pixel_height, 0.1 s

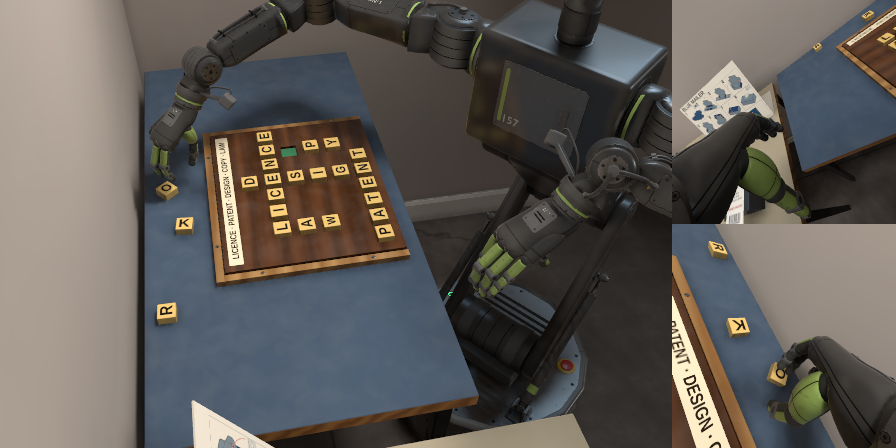R -327 955 1117, 1 100 0, -70 1 -71, 43, tips 15 18 124, 24 76 125, 7 76 125, -10 40 66, -21 40 58. L 271 795 691, -1 100 -1, 95 1 32, 96, tips 15 12 123, 21 -106 124, 4 -106 125, -13 -107 122, -28 -104 102. Base. Camera 1016, 0 71 70, 100 0 0

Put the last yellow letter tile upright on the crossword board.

R167174052500490501501t500499500i500501500m500501500r500500500l500499501 L509269220 B500500500
